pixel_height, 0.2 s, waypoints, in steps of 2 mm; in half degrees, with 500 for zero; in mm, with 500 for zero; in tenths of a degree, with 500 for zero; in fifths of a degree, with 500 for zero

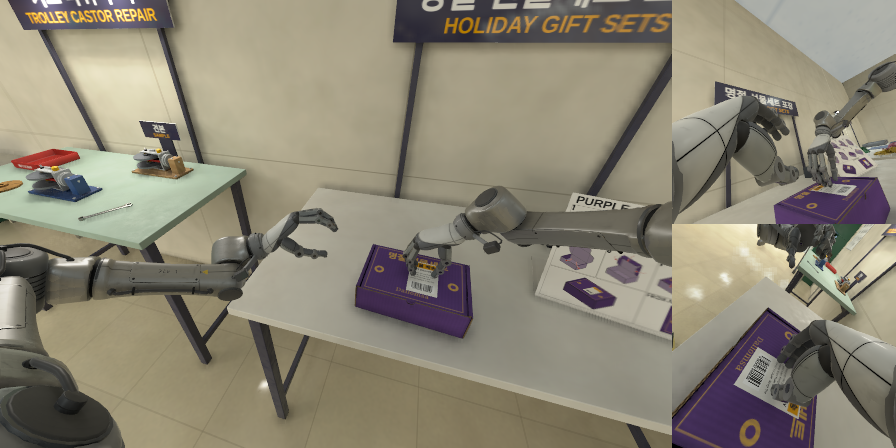R 231 493 498, -1 100 -1, -94 -1 34, 36, tips 14 25 134, 25 77 136, 6 77 136, -11 77 132. L -23 389 495, 94 35 1, -33 88 -34, 53, tips 13 -16 134, 25 -85 136, 6 -86 136, -12 -86 131. Base. Head 23 34. Camera 1403, 0 57 82, 100 0 0

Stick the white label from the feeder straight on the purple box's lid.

R424263454501503500501t500500500i500500500m501500500r500500500 L326239507500500500499t500500500i500500500m500500500r500500500 B500500500
